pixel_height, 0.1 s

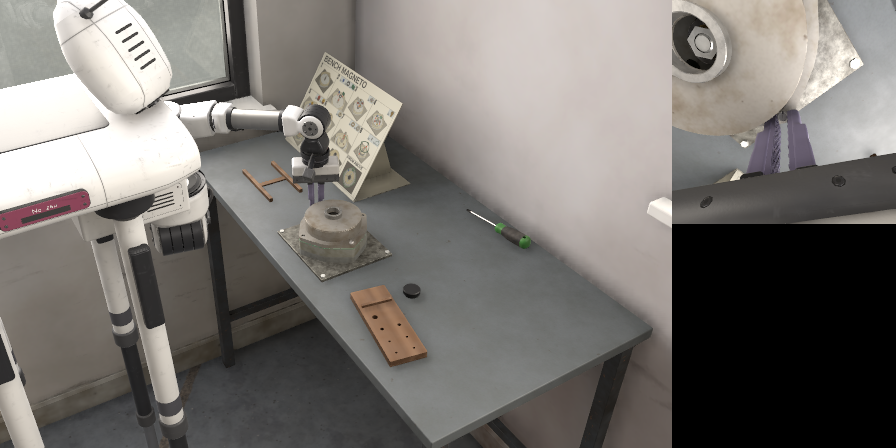R -53 994 1511, 0 100 0, -100 0 -8, 9. Base. Camera 1065, 0 57 82, 100 0 0

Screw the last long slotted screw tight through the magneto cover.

R316202071500536500491
